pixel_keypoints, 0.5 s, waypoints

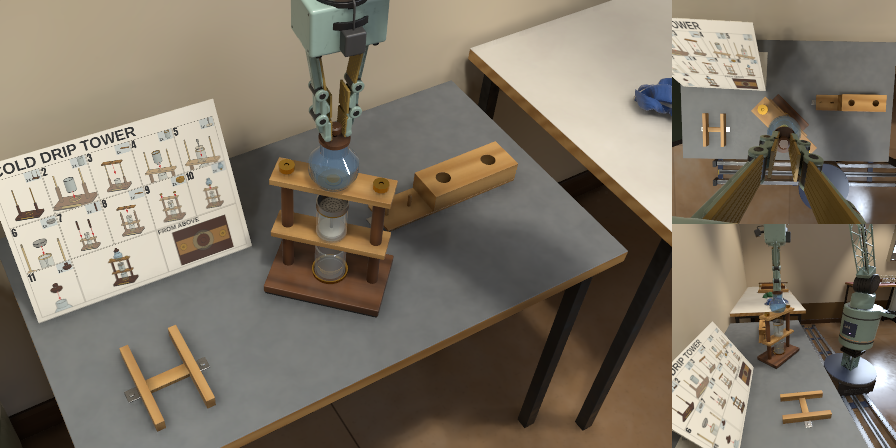R -2 -161 1341, -3 67 74, 92 -27 28, 20. Base. Camera 1275, 3 -67 -74

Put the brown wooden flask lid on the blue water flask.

R500254500481353498513340502 B500500500
